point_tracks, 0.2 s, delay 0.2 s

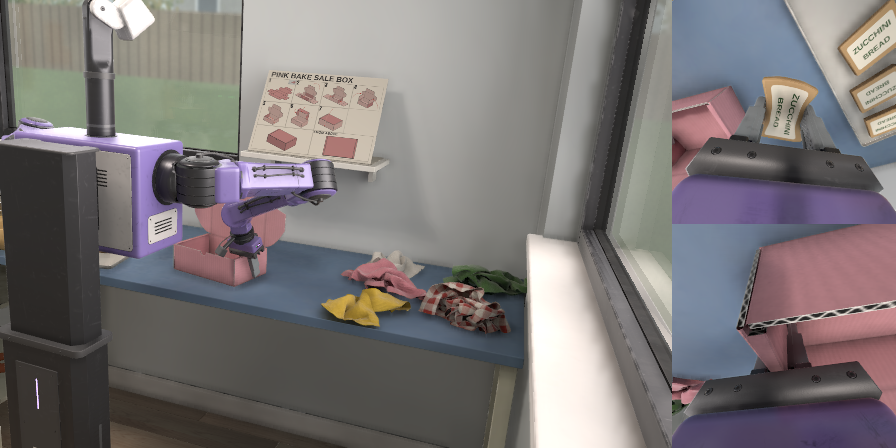R -254 143 1773, 13 83 54, -87 -17 46, 13. L -577 2 1857, -8 97 25, -58 -25 78, 49. Base. Camera 629, 7 -96 -25
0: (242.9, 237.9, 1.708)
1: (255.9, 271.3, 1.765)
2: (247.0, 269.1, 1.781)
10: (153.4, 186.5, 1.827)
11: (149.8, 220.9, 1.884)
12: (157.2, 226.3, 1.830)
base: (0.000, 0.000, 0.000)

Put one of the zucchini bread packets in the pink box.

0: (242.4, 239.3, 1.709)
1: (255.8, 272.0, 1.768)
2: (248.3, 270.3, 1.781)
10: (195.4, 191.7, 1.792)
11: (187.4, 227.1, 1.841)
12: (202.9, 231.6, 1.805)
